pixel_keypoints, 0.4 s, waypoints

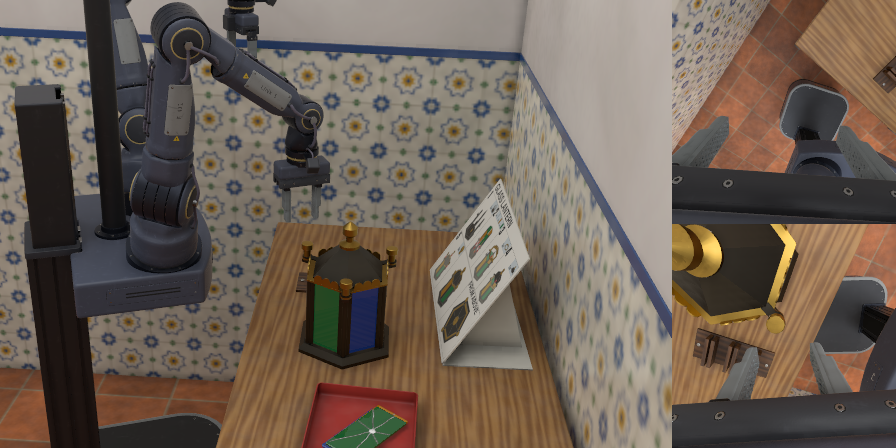R -74 -22 1840, -3 90 43, -93 14 -34, 52. L -244 -428 2222, -4 91 42, 51 38 -77, 110. Camera 1040, 4 -90 -43

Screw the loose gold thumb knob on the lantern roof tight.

R453362496462433507442451485 L405183500416261500395244500
